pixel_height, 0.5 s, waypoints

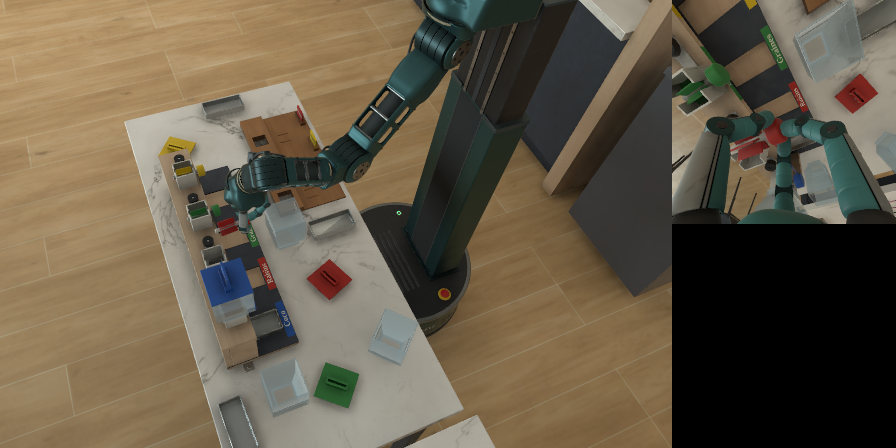R -140 1126 753, -1 100 1, 82 2 -58, 16, tips 0 -22 152, 4 2 144, -20 11 152. Base. Camera 1347, 5 83 55, 100 -6 0

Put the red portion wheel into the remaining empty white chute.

R234238225500502501485t499526486i489493492m529477479 B500500500
